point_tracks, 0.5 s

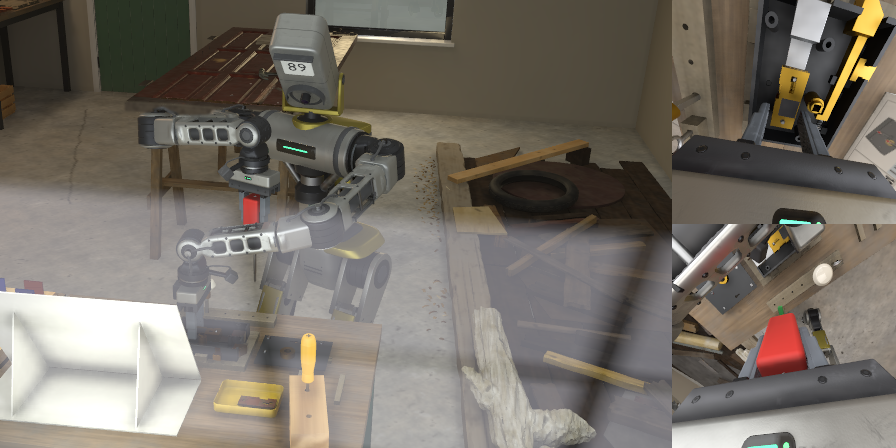R -188 -13 1934, -3 92 40, -87 -22 44, 42. L -322 239 1917, -3 92 39, -14 39 -91, 40. Base. Camera 1027, 3 -92 -39
0: (253.3, 168.6, 1.887)
1: (264.7, 220.5, 1.921)
2: (242.6, 214.7, 1.948)
10: (192.8, 280.5, 1.870)
11: (190.6, 333.9, 1.889)
12: (198.4, 320.7, 1.944)
base: (0.000, 0.000, 0.000)

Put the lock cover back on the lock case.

0: (253.3, 168.1, 1.887)
1: (262.9, 219.6, 1.923)
2: (244.4, 214.7, 1.945)
10: (194.1, 273.5, 1.862)
11: (191.2, 328.0, 1.879)
12: (200.2, 313.4, 1.940)
